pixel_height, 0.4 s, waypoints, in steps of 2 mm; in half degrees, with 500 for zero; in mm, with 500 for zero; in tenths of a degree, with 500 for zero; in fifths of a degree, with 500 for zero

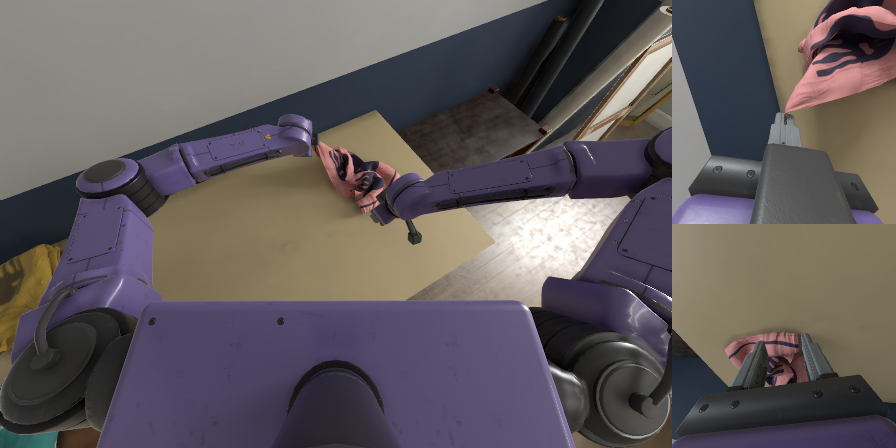R 135 579 297, -6 94 32, -80 15 -58, 48. L -90 545 536, 3 75 66, -4 67 -75, 2. Base. Head 0 66. Camera 1486, 0 91 41, 100 0 0

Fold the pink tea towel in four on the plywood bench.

R382211453 L290127495490506501498 B500500500
